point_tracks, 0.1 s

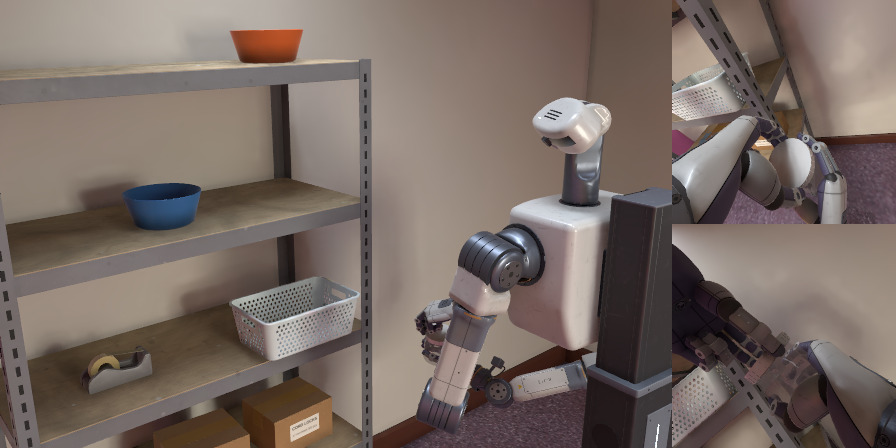R 241 329 1795, -99 -13 5, 13 -66 74, 42, tips 19 25 120, 22 92 123, 5 72 121, -14 73 120, -29 75 109. L 272 287 1764, 1 82 57, 90 24 -37, 66, tips 16 -6 124, 23 -87 125, 6 -87 125, -10 -43 56, -22 -42 51. Base. Camera 1562, -2 -96 -27
0: (469.8, 352.1, 1.789)
1: (424.6, 355.1, 1.772)
2: (425.2, 336.8, 1.818)
3: (0.019, 0.025, 0.120)
4: (0.022, 0.092, 0.123)
5: (0.005, 0.072, 0.121)
6: (-0.014, 0.073, 0.120)
7: (-0.029, 0.075, 0.109)
10: (441.8, 297.3, 1.696)
11: (454.1, 336.9, 1.749)
12: (422.8, 327.2, 1.780)
13: (0.016, -0.006, 0.124)
14: (0.023, -0.087, 0.125)
15: (0.006, -0.087, 0.125)
16: (-0.010, -0.043, 0.056)
17: (-0.022, -0.042, 0.051)
base: (0.000, 0.000, 0.000)

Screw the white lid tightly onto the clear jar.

0: (469.7, 351.2, 1.787)
1: (424.5, 352.5, 1.776)
2: (424.9, 338.4, 1.812)
3: (0.019, 0.054, 0.109)
4: (0.022, 0.085, 0.125)
5: (0.005, 0.066, 0.119)
6: (-0.014, 0.064, 0.118)
7: (-0.025, 0.073, 0.109)
10: (441.8, 298.2, 1.698)
11: (450.8, 337.6, 1.751)
12: (425.8, 328.3, 1.781)
13: (0.015, -0.030, 0.122)
14: (0.022, -0.075, 0.124)
15: (0.006, -0.076, 0.124)
16: (-0.011, -0.042, 0.056)
